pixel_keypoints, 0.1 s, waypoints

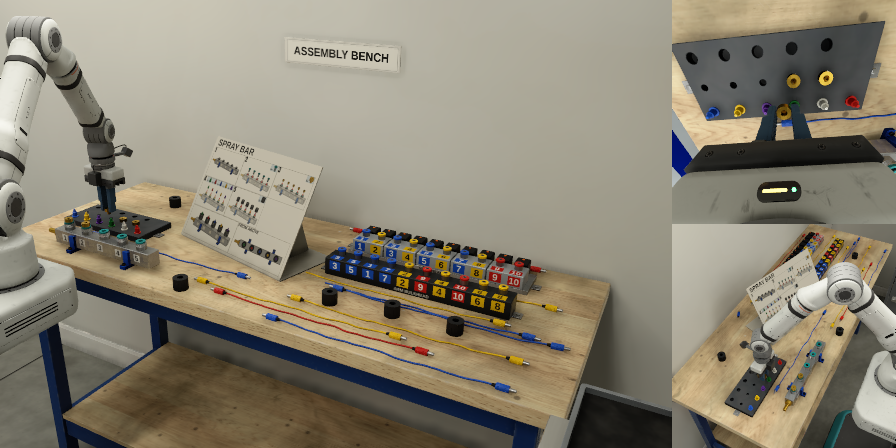R -657 -50 1884, -1 93 38, 88 19 -44, 20. Base. Camera 741, 1 -93 -38

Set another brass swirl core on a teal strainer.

R268416471270476470278479472 B500500500
